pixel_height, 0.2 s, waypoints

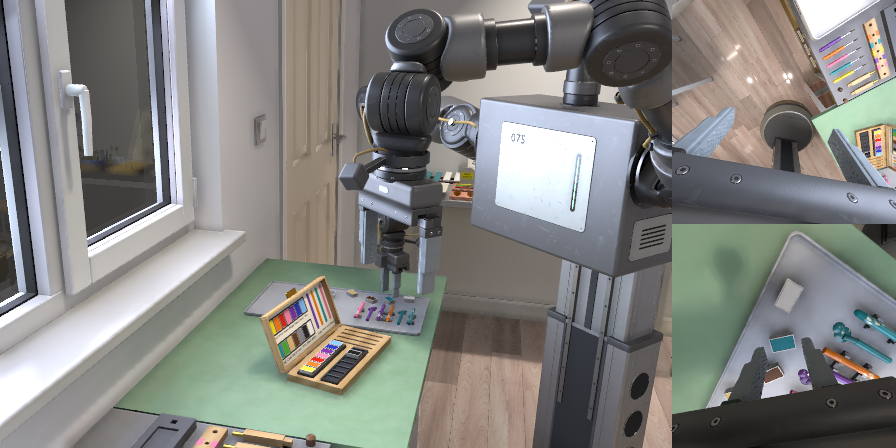R 164 713 1728, 0 100 0, 49 0 -87, 41. L 82 298 796, 0 100 0, -53 0 85, 110. Base. Camera 756, 1 29 96, 100 -2 0

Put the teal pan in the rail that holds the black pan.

R388291035 L395267457 B500500500
